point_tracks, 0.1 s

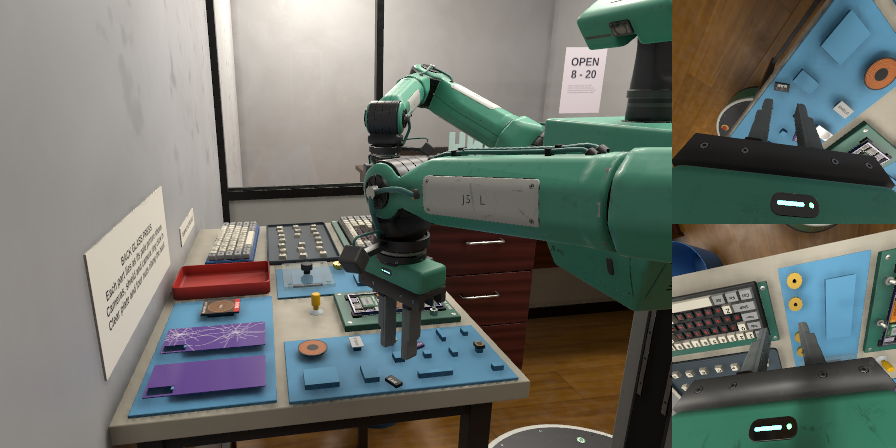R 107 -21 1025, 1 96 27, 15 26 -95, 36. L 82 156 611, 1 96 28, -60 -22 77, 28. Base. Camera 377, -1 -96 -27
0: (384.2, 159.2, 0.993)
1: (380.3, 210.3, 1.052)
2: (386.6, 216.5, 0.998)
10: (399.7, 255.8, 0.578)
11: (384.9, 333.9, 0.630)
12: (410.6, 349.0, 0.592)
base: (0.000, 0.000, 0.000)

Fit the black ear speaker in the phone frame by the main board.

0: (384.1, 159.1, 0.993)
1: (380.2, 210.2, 1.052)
2: (386.5, 216.4, 0.999)
10: (399.1, 267.8, 0.574)
11: (383.4, 345.5, 0.625)
12: (409.7, 361.3, 0.589)
